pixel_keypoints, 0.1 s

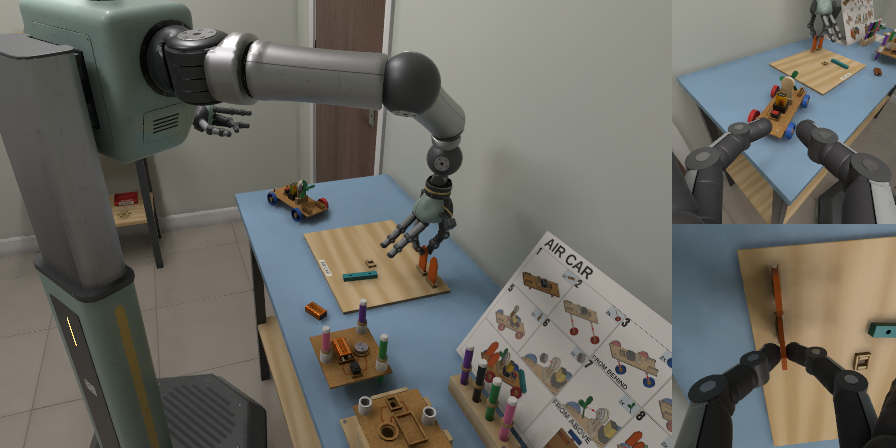R 215 59 1190, -9 86 50, -94 9 -32, 2, tips 0 -11 145, 23 103 129, 0 8 147, -23 100 132. L -320 -283 1503, 85 47 -24, -46 45 -76, 19, tips 0 19 145, 23 -103 129, 0 -18 147, -23 -103 129. Base. Camera 743, 2 -86 -52

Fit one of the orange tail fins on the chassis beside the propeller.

R597469500591534499585535501t500503500i500497503m500496498r500500499 L364335500t500499500i500500500m500501500r500500500 B500500500
